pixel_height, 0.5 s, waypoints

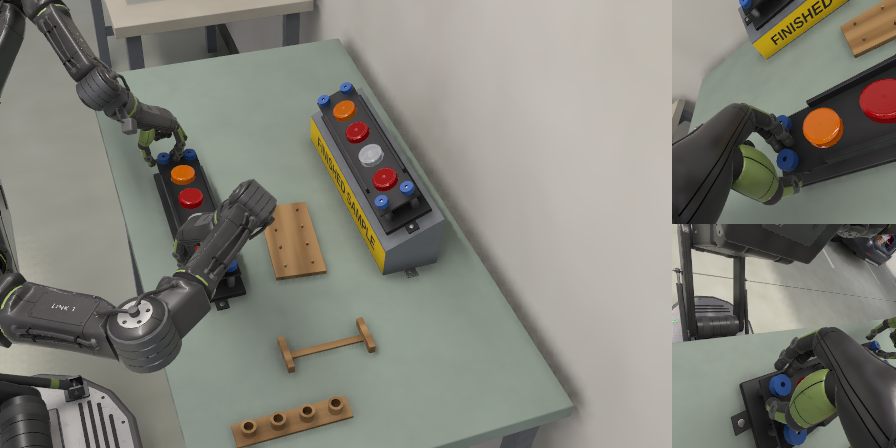R -190 1188 1094, 0 100 0, -90 1 44, 33, tips 15 23 124, 24 71 125, 6 70 125, -10 40 66, -21 40 59. L -301 1189 1404, 0 100 0, -86 0 -51, 33, tips 15 -23 125, 24 -71 126, 6 -71 125, -10 -40 66, -21 -39 59. Base. Camera 1261, 3 70 72, 100 -5 0

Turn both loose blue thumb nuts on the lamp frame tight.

R199268074499400500480t500511501i500488500m500488500l500500500 L162157071500409501477t500487500i500513500m500512500r500500500l499500500 B500500500
